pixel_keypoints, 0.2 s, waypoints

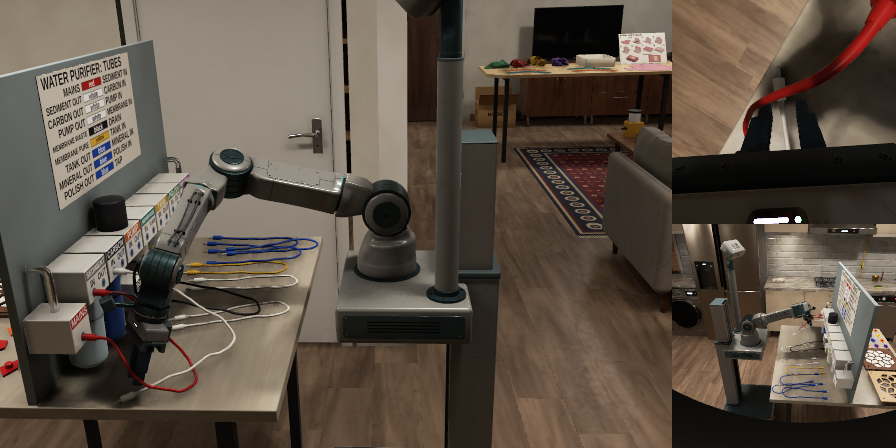R -398 301 1356, -26 95 14, -53 -27 80, 24. Base. Camera 768, -4 -94 -33

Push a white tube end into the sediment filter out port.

R310659500301751498292733502 B500500500
